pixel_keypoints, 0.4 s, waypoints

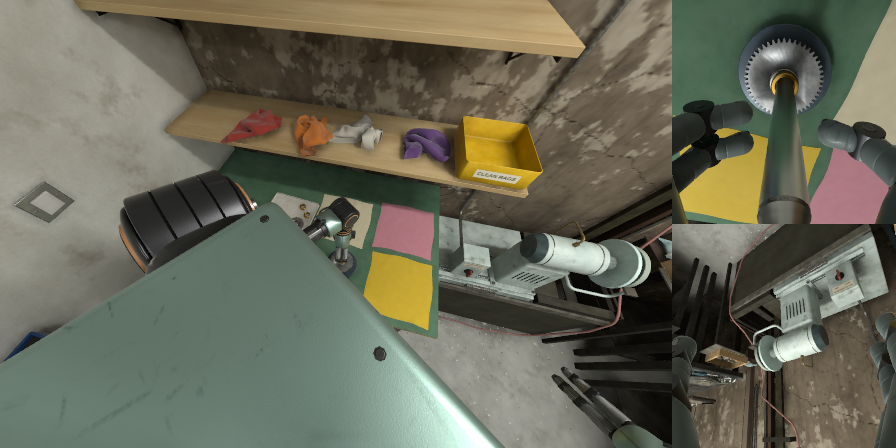R 491 345 404, 42 12 90, -66 -64 40, 126, tips 0 -75 146, 12 74 147, -12 74 147. L 22 96 840, 0 54 84, 7 -84 54, 42, tips 0 31 130, 12 -28 131, -12 -28 131. Base. Head 49 57. Camera 1689, 0 -54 -84

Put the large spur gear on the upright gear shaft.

Rt500500500i500500500m500500500 L504513500503524503502550496t500501499i500498500m500497500 B500500500 E499500
